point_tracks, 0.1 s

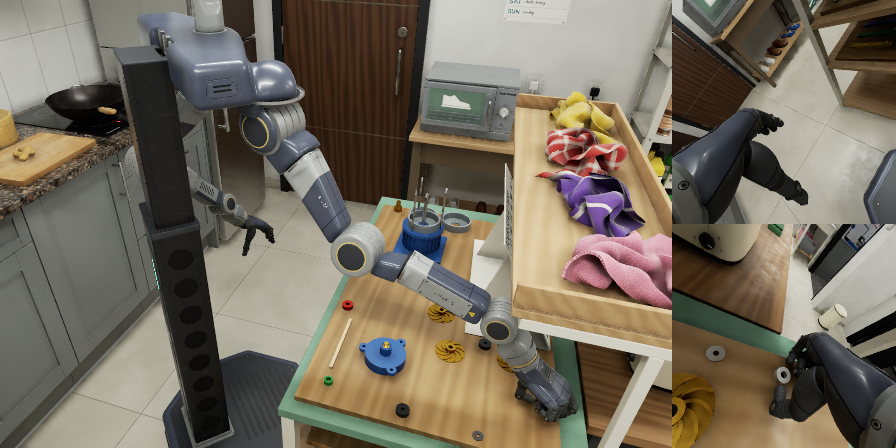R 416 375 999, 2 82 57, 84 29 -45, 20, tips 17 22 107, 17 71 107, 6 44 74, -10 40 66, -21 39 60. L -271 78 1723, -2 85 53, -71 36 -60, 96, tips 15 12 123, 21 -106 124, 4 -106 125, -13 -107 122, -28 -104 102. Base. Camera 1655, 2 -85 -53
0: (553.8, 369.4, 0.931)
1: (529.9, 403.4, 1.008)
2: (550.3, 412.5, 0.990)
3: (0.017, 0.022, 0.107)
4: (0.017, 0.071, 0.107)
5: (0.006, 0.044, 0.074)
6: (-0.010, 0.040, 0.066)
7: (-0.021, 0.039, 0.060)
10: (255.2, 215.9, 1.660)
11: (244.0, 251.8, 1.688)
12: (270.7, 238.9, 1.758)
13: (0.015, 0.012, 0.123)
14: (0.021, -0.106, 0.124)
15: (0.004, -0.106, 0.125)
16: (-0.013, -0.107, 0.122)
17: (-0.028, -0.104, 0.102)
base: (0.000, 0.000, 0.000)

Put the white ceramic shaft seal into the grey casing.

0: (553.9, 369.7, 0.932)
1: (529.9, 403.7, 1.009)
2: (550.3, 412.8, 0.991)
5: (0.006, 0.044, 0.075)
6: (-0.010, 0.041, 0.066)
7: (-0.021, 0.039, 0.059)
10: (255.3, 215.9, 1.660)
11: (244.0, 251.9, 1.688)
12: (270.7, 238.9, 1.758)
